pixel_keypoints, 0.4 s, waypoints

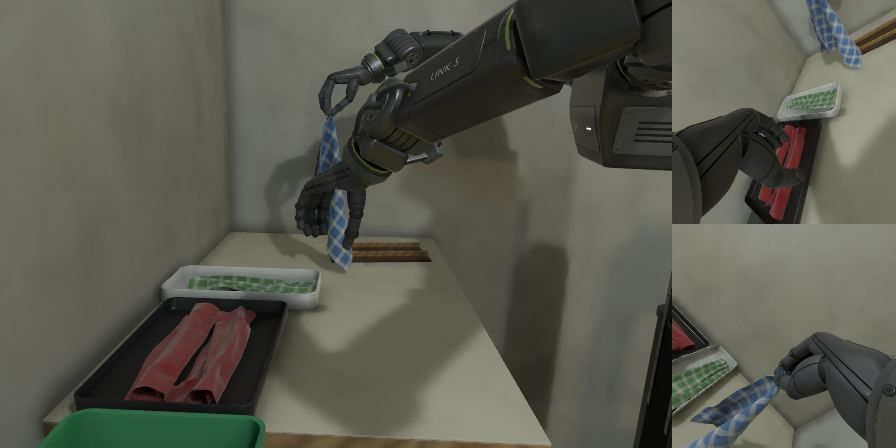R -9 -240 1043, -36 92 17, -92 -32 -22, 0, tips 14 39 102, 17 47 105, 3 47 105, -11 43 102, -23 44 92. L -3 14 668, -12 94 33, 68 32 -66, 39, tips 13 -14 105, 18 -66 105, 4 -65 105, -10 -66 102, -23 -68 92. Base. Camera 373, 2 -97 -24

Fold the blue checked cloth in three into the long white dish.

R515251500499335500491329500t501512494i500490496m500496498r500500500l499501500 L508385500513526498482502502t500500500i500500500m500500500r500499500l500499500 B500500500
